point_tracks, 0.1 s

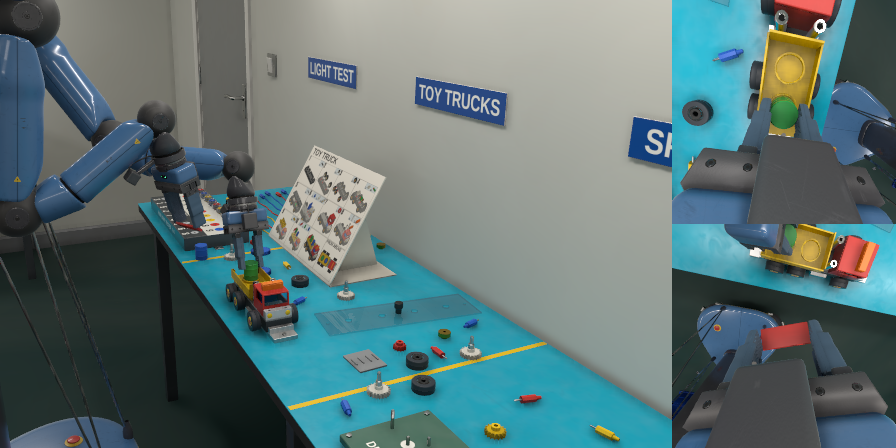R -315 -12 1459, 20 89 40, 74 13 -66, 59. L -197 91 1575, 13 99 0, -91 12 -40, 32. Base. Camera 668, 1 -95 -31
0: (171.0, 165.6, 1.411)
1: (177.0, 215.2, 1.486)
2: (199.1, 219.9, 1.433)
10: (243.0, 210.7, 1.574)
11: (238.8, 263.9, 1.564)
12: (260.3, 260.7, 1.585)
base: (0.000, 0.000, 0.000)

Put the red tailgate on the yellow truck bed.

0: (171.0, 165.6, 1.411)
1: (178.3, 215.5, 1.483)
2: (197.6, 219.6, 1.437)
10: (242.7, 212.2, 1.576)
11: (245.2, 264.3, 1.572)
12: (253.5, 263.1, 1.580)
